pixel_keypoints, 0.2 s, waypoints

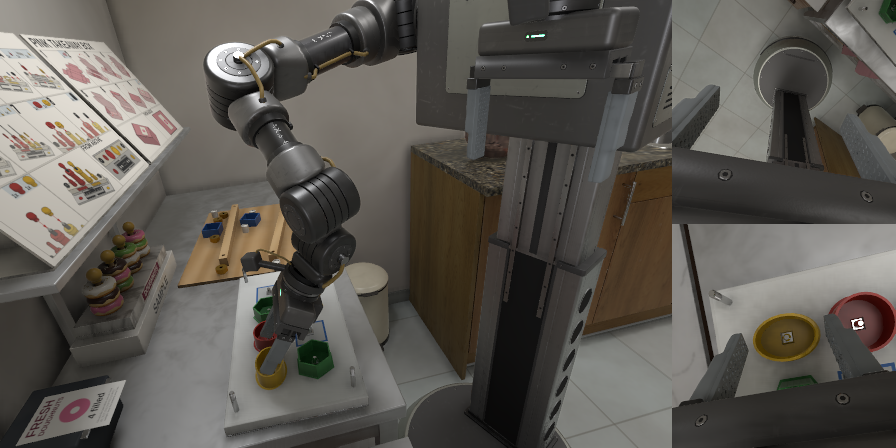R -111 203 590, -45 84 30, -19 -41 89, 70. L 193 -68 356, 8 90 44, -61 -30 73, 110. Base. Camera 506, -8 -90 -44

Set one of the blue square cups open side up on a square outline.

R455566543430679546426631530 L714190501 B500500500
